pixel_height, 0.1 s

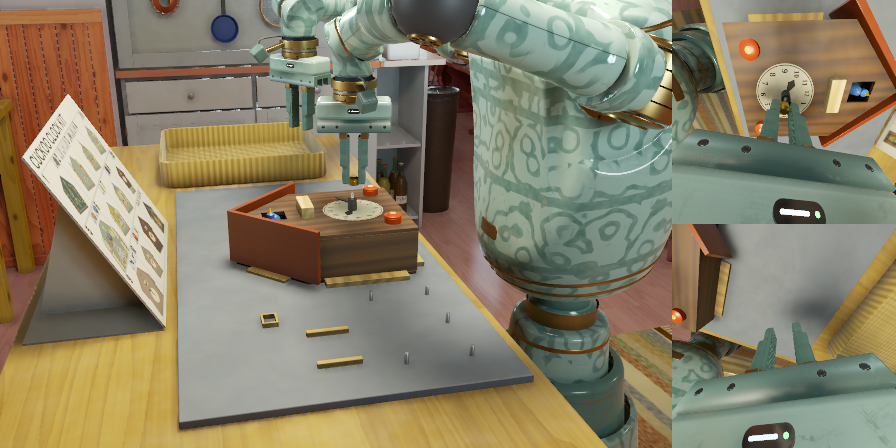R -67 301 1291, 0 100 1, -76 -1 65, 23. L 26 332 1057, 0 100 0, -100 0 4, 13. Base. Camera 475, 0 36 93, 100 1 0

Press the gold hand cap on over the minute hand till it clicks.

R300121174 L353175142500500500487 B500500500
